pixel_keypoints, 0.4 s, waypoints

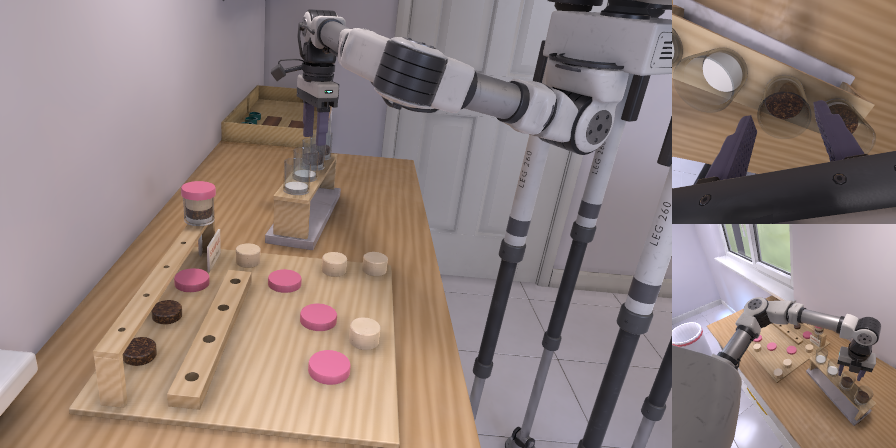R -47 -193 1216, -7 91 42, -44 -40 80, 57. Base. Camera 515, 7 -91 -42

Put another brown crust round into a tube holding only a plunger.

R481277495 B500500500
